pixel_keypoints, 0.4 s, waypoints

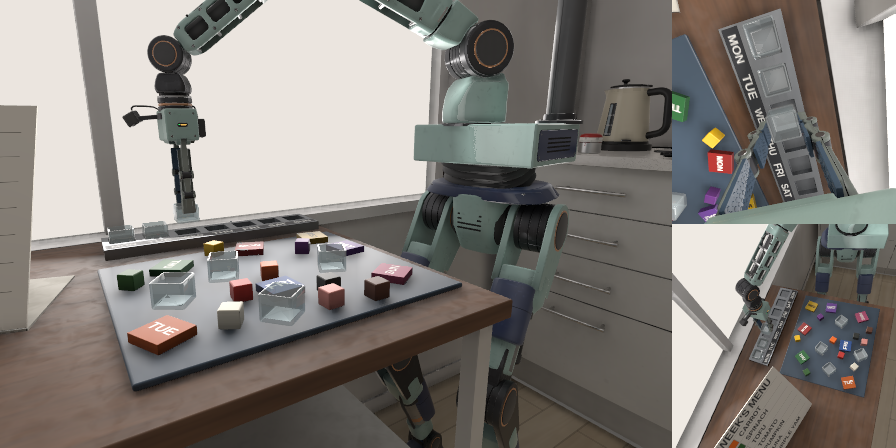R -312 -48 851, 2 97 23, -53 -18 83, 43. Base. Camera 235, 0 -97 -23

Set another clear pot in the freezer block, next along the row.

R343380503352470508346465498 B500500500
